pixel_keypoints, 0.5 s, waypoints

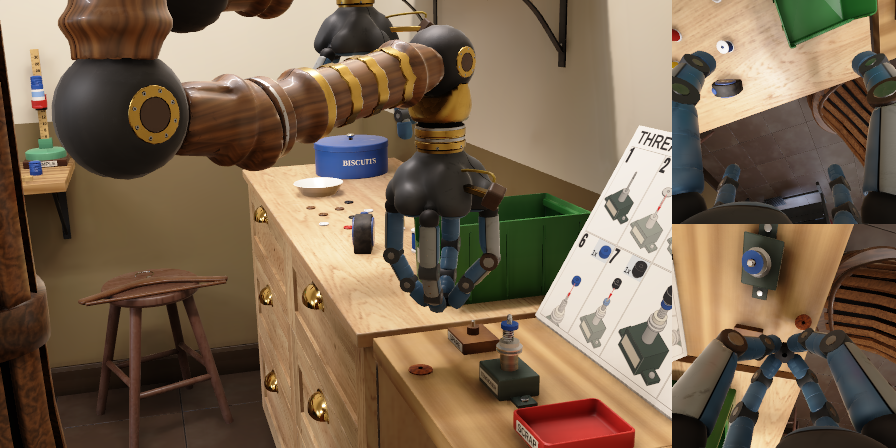R 129 86 1052, 4 97 25, -94 -5 33, 18, tips 0 -18 178, 19 0 178, 0 20 178, -18 0 178. L 37 -163 1365, 4 97 25, 60 18 -78, 195, tips 0 110 179, 110 0 179, 0 -110 179, -110 0 179. Camera 444, -4 -97 -25

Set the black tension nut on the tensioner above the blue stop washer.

R642445456650592463631593451t500509495i486500492m500486493r514500492 L520233500566356500483339500
